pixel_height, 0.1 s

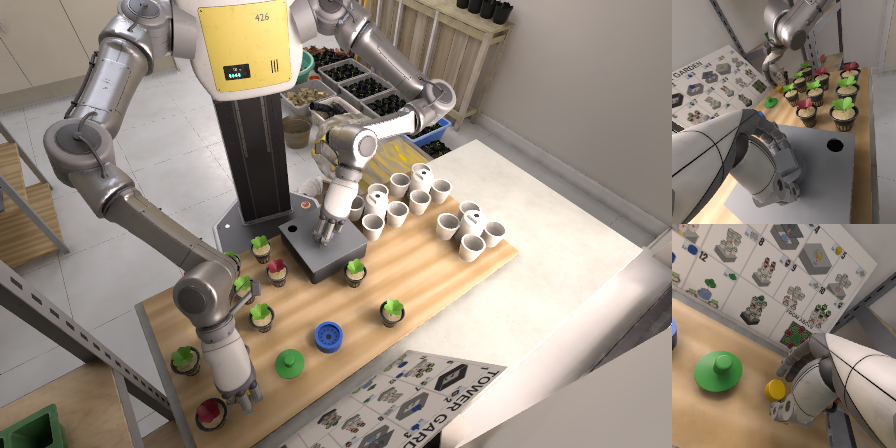R -152 744 213, -1 100 0, 42 0 -91, 39, tips 14 23 134, 25 77 136, 7 78 135, -11 43 71. L -11 700 575, -20 98 2, 19 2 98, 49, tips 13 -16 134, 26 -82 136, 6 -82 135, -11 -47 60. Camera 795, 2 76 65, 100 -3 0

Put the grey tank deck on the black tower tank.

R248385041500500500492t501504500i500494500m500495500r500500500 L323227101t500500499i500499500m500500500r500500500
